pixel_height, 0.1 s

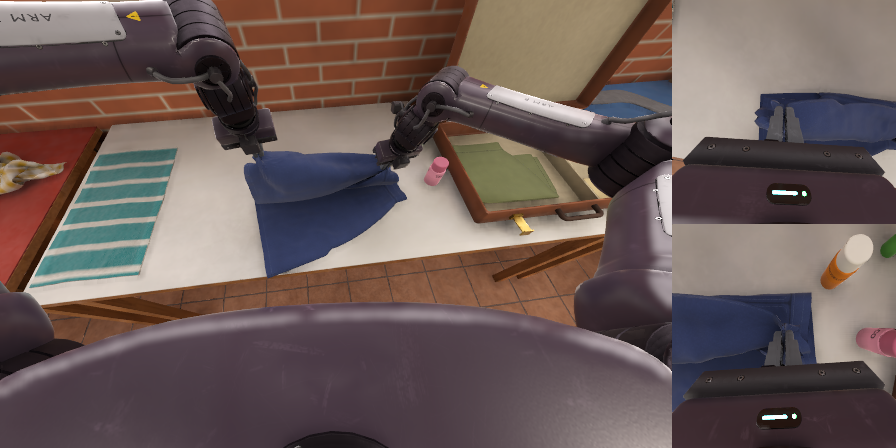R 148 502 480, -11 93 36, 96 0 28, 4. L -192 395 422, -11 93 35, 96 0 28, 3. Base. Camera 611, 0 88 48, 100 0 0

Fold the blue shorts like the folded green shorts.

R382163109500500500496 L255150215500500500497 B497496500
